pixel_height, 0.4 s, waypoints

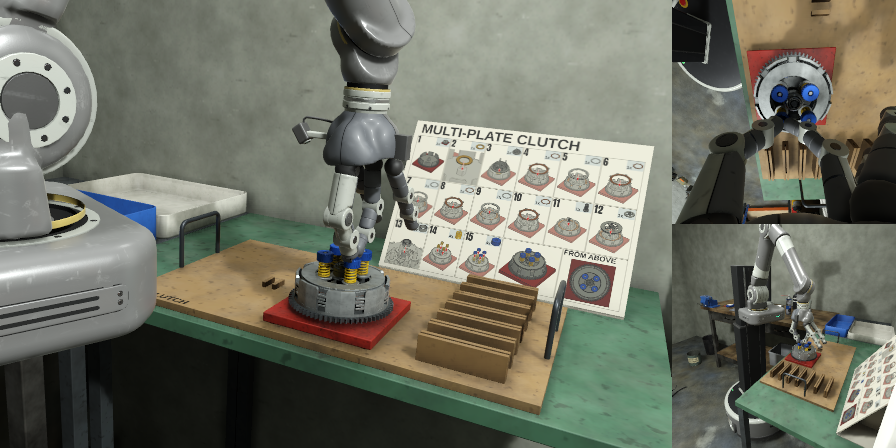R 42 229 784, 0 100 0, 50 0 86, 0, tips 0 -13 176, 30 123 159, 0 9 178, -30 123 158. Camera 360, 2 25 97, 100 -7 0

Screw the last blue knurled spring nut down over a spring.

R355244128500599500500t500532480i500488510m500453465r500487510
